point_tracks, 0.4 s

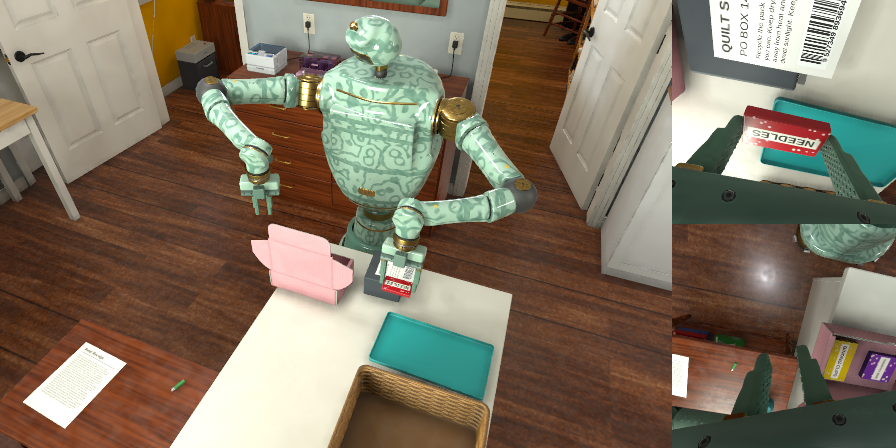R -222 -43 1436, 0 75 66, 100 -3 2, 27. L 171 162 1287, -8 88 47, 93 24 -29, 79. Base. Camera 1088, -1 -75 -66
0: (258.3, 177.2, 1.356)
1: (255.0, 209.2, 1.435)
2: (270.4, 208.8, 1.436)
10: (404.0, 244.3, 1.231)
11: (415.0, 286.9, 1.273)
12: (380.1, 276.9, 1.301)
base: (0.000, 0.000, 0.000)

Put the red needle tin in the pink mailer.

0: (258.2, 177.2, 1.356)
1: (254.9, 209.3, 1.435)
2: (270.3, 208.9, 1.436)
10: (374.0, 224.1, 1.288)
11: (385.4, 264.7, 1.333)
12: (353.6, 256.0, 1.360)
